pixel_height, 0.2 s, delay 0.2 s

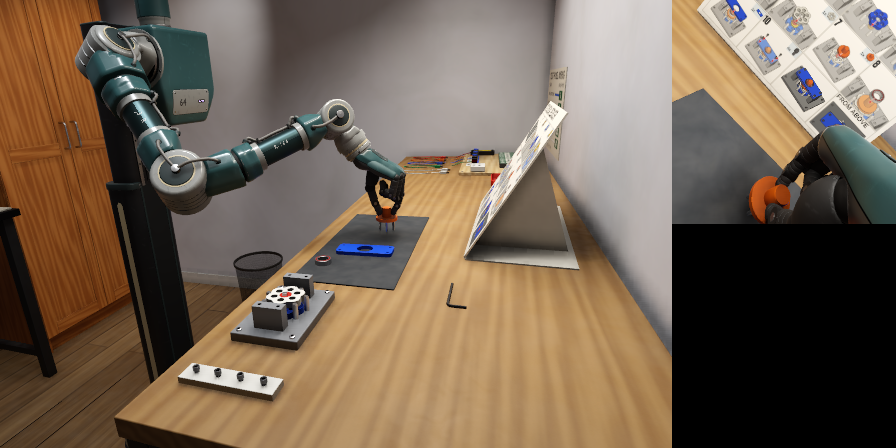R 97 252 902, -1 100 0, 99 1 -12, 6, tips 15 31 124, 16 61 125, 7 44 65, -10 41 58, -21 41 52. Base. Camera 318, -2 30 96, 100 6 0

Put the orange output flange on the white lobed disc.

R374191118500505500494t501513496i502488496m500501497r500502498l500501499 B500500500
